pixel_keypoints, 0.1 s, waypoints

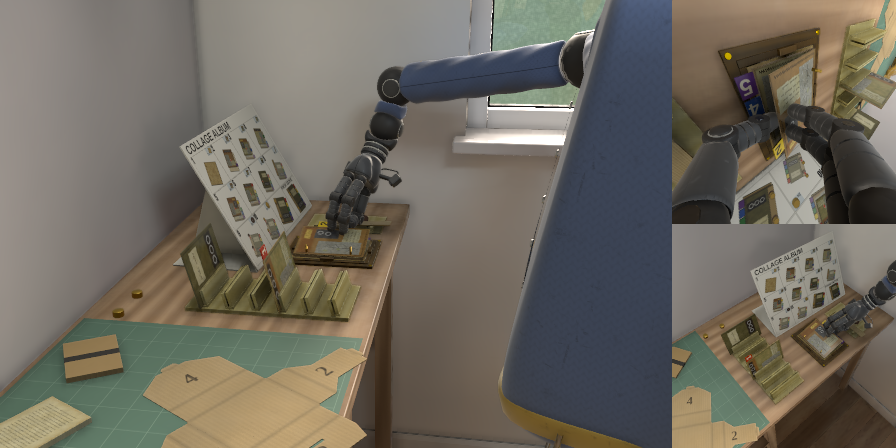R 12 6 1732, -40 88 -25, -32 -39 -86, 7, tips 0 -16 177, 15 14 177, -15 13 177. Base. Camera 654, -2 -94 -35

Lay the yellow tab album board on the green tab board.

R525428502507503507502494502t500496499i500507501m500506501 B500500500
